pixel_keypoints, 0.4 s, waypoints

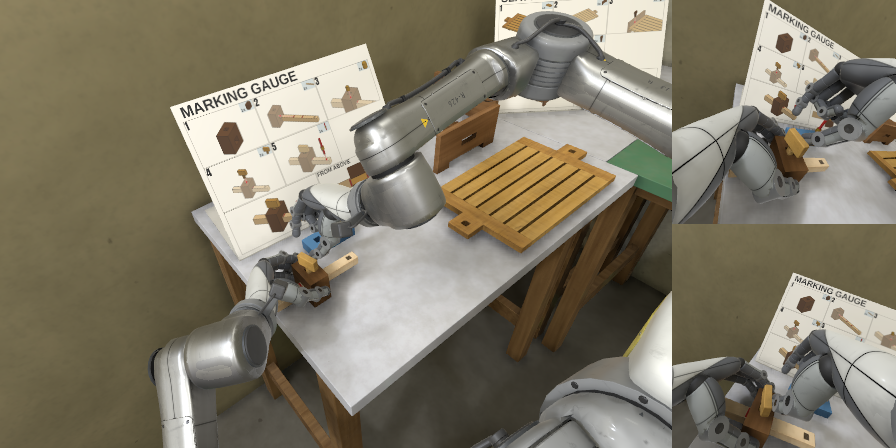R -48 31 699, -31 69 65, -56 -69 46, 20, tips 15 28 133, 16 81 135, 6 47 80, -11 43 71. L -42 90 719, 71 2 70, 60 50 -62, 53, tips 13 -16 134, 25 -85 135, 7 -86 135, -11 -86 131. Camera 584, -8 -74 -67

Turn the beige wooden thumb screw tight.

R475460483463558480447524488t498489501i500499500m500500499r500500500 L415587504485595511466565498t502450482i498531492m500517496r500507499
